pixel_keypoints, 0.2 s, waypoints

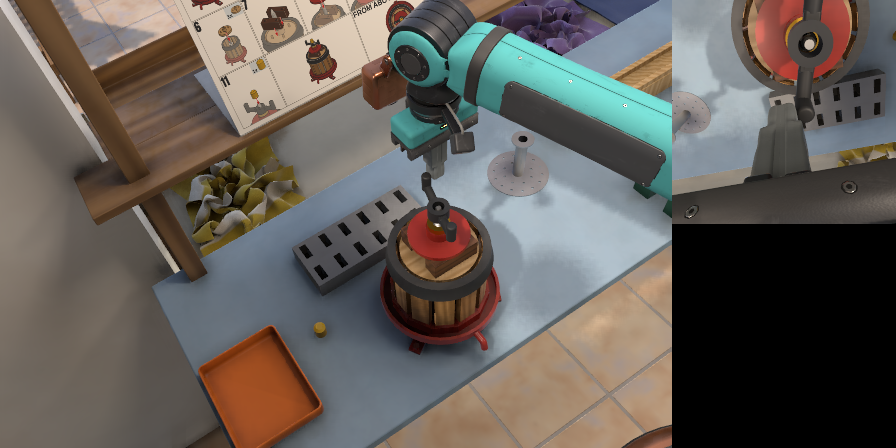R 144 -81 898, 14 59 80, -84 49 -22, 0. Camera 989, -13 -59 -80

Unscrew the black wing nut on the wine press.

R598336464616413473582442463
